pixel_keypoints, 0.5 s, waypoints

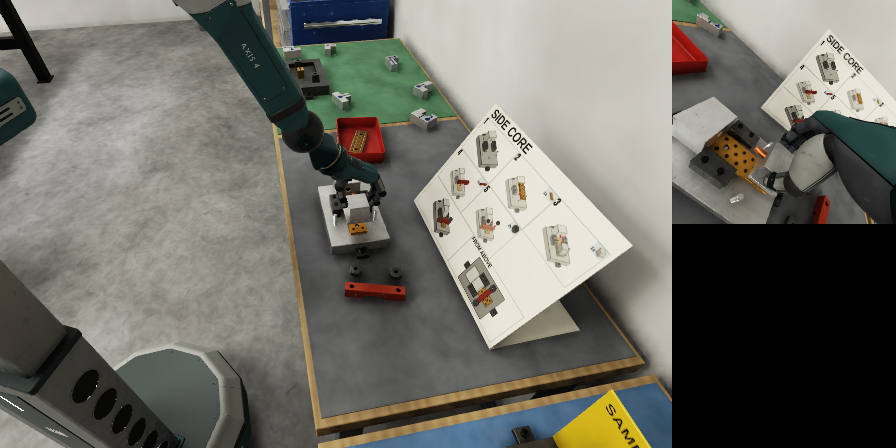R 48 -50 884, -1 67 74, 98 -12 13, 38, tips 16 20 124, 22 72 125, 5 73 126. Base. Camera 710, 0 -69 -72

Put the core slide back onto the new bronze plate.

R523398505511464506530461504t504538487i498475492m500486495 B499500500
